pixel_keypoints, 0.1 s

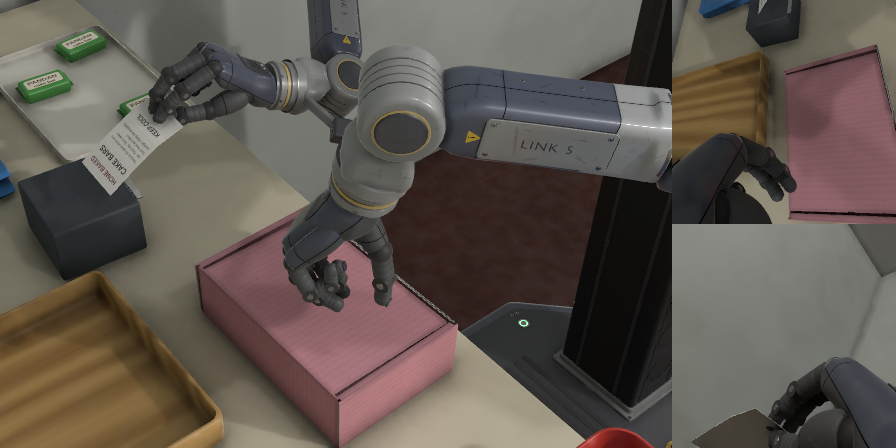R -199 -127 1156, -85 51 -8, -29 -60 -74, 0, tips 15 43 124, 24 54 125, 6 55 125, -10 41 57, -21 40 52. L 21 64 928, 32 78 54, 88 -3 -48, 30, tips 15 -24 125, 23 -69 125, 6 -69 125, -10 -40 66, -22 -39 59. Base. Camera 846, 0 -74 -67

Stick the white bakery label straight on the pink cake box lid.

R451282480364371477356349474t502512496i498493497m500494497r500500499l500501499 L479449500t500500500i500500500m500500500r500500500l500500500 B500500500
